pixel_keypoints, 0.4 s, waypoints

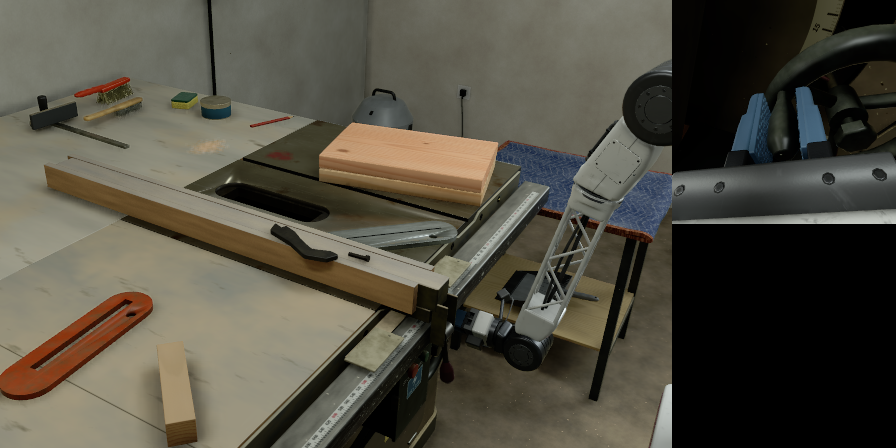R 270 221 1691, -85 -26 46, 32 44 84, 23. Camera 1672, 2 -89 -46

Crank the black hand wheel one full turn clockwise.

R668659530620627533621641526
